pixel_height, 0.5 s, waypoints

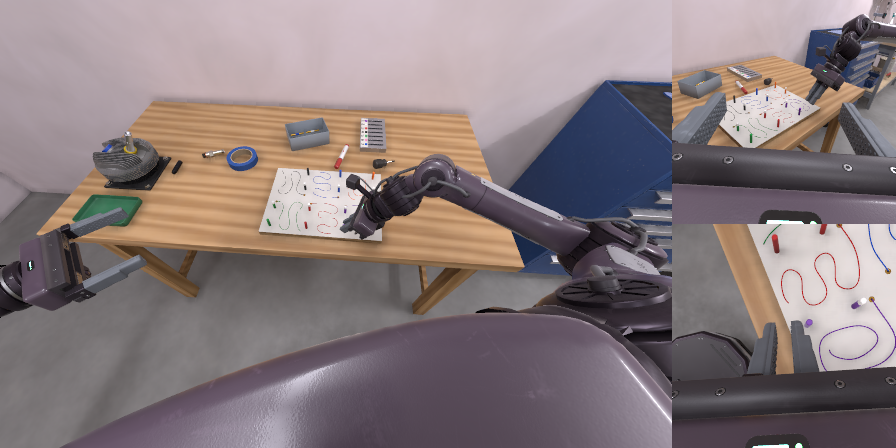R 29 560 367, -50 84 21, 38 0 92, 13. L -353 355 208, 78 7 62, 62 -1 -78, 110. Camera 660, 0 83 55, 100 0 0

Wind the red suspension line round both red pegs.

R328225065486500465500 L124237304
